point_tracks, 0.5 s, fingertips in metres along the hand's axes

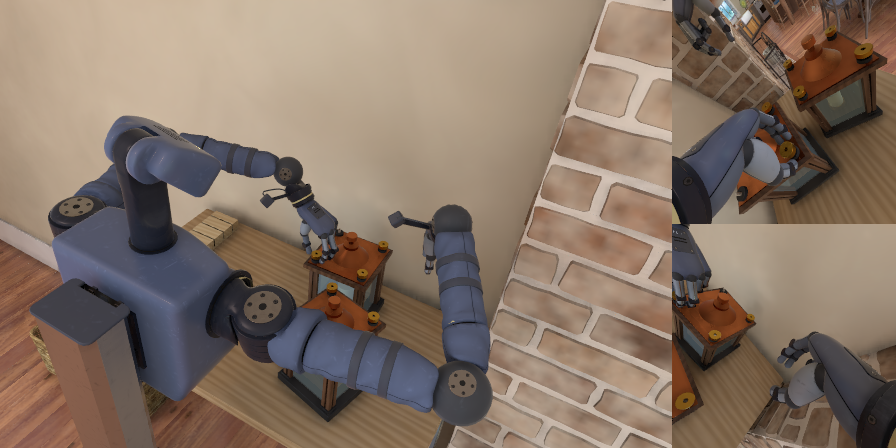R 205 79 1222, -6 76 65, 19 -63 75, 37, tips 15 21 125, 23 72 125, 6 73 125, -10 40 66, -21 39 59. L -49 75 1413, -4 81 58, -81 -37 46, 33, tips 15 -23 124, 24 -71 126, 7 -70 125, -10 -40 61, -21 -39 57. Base. Camera 1994, 7 -79 -61
0: (438.0, 217.4, 1.144)
1: (427.3, 268.0, 1.201)
2: (428.9, 250.5, 1.243)
3 thumb: (0.015, 0.021, 0.125)
4 index: (0.023, 0.072, 0.125)
5 middle: (0.006, 0.073, 0.125)
6 ring: (-0.010, 0.040, 0.066)
7 little: (-0.021, 0.039, 0.059)
10: (316.8, 213.9, 1.343)
11: (307.7, 248.6, 1.425)
12: (324.1, 256.7, 1.401)
13 thumb: (0.015, -0.023, 0.124)
14 index: (0.024, -0.071, 0.126)
15 middle: (0.007, -0.070, 0.125)
16 ring: (-0.010, -0.040, 0.061)
17 little: (-0.021, -0.039, 0.057)
base: (0.000, 0.000, 0.000)

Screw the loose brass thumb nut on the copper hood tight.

0: (438.1, 218.1, 1.144)
1: (427.4, 268.7, 1.201)
2: (429.0, 251.1, 1.243)
3 thumb: (0.015, 0.020, 0.125)
4 index: (0.023, 0.073, 0.125)
10: (315.6, 215.2, 1.339)
11: (304.9, 252.9, 1.412)
12: (325.8, 253.6, 1.411)
13 thumb: (0.016, -0.023, 0.124)
14 index: (0.024, -0.071, 0.125)
15 middle: (0.007, -0.071, 0.125)
16 ring: (-0.010, -0.040, 0.065)
17 little: (-0.021, -0.039, 0.059)
